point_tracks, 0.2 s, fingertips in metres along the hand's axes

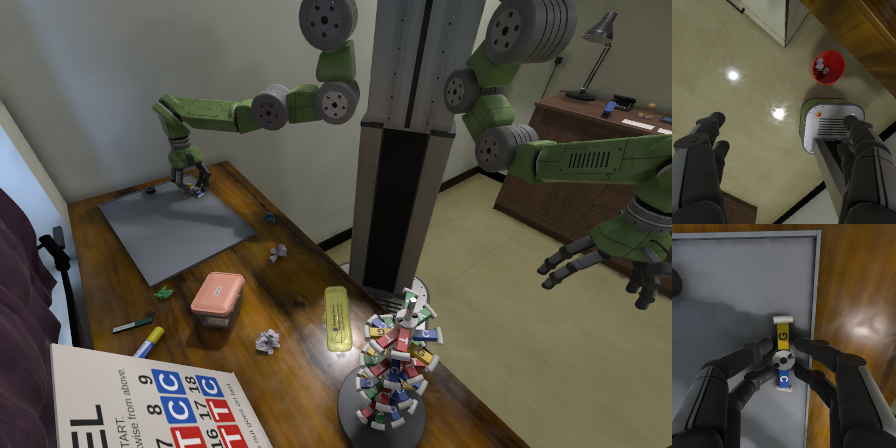R -469 -119 1017, -3 78 63, 71 -43 56, 23, tips 19 -19 146, 18 19 146, -18 19 146, -18 -19 146. L 465 112 558, -3 78 63, -96 -19 19, 126, tips 18 74 147, 18 -74 147, -18 -74 147, -18 74 147. Base. Camera 579, 3 -78 -63
0: (183.3, 153.8, 0.942)
1: (187.3, 189.4, 1.005)
2: (199.8, 184.7, 1.029)
3 thumb: (0.019, -0.019, 0.146)
4 index: (0.018, 0.019, 0.146)
5 middle: (-0.018, 0.019, 0.146)
6 ring: (-0.018, -0.019, 0.146)
10: (632.3, 234.7, 0.483)
11: (546.3, 275.3, 0.572)
12: (636.3, 293.9, 0.544)
13 thumb: (0.018, 0.074, 0.147)
14 index: (0.018, -0.074, 0.147)
15 middle: (-0.018, -0.074, 0.147)
16 ring: (-0.018, 0.074, 0.147)
base: (0.000, 0.000, 0.000)

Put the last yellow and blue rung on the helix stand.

0: (183.6, 153.8, 0.942)
1: (187.4, 189.4, 1.005)
2: (199.7, 184.9, 1.029)
3 thumb: (0.019, -0.019, 0.147)
10: (632.3, 234.6, 0.483)
11: (546.3, 275.2, 0.573)
12: (636.4, 293.8, 0.544)
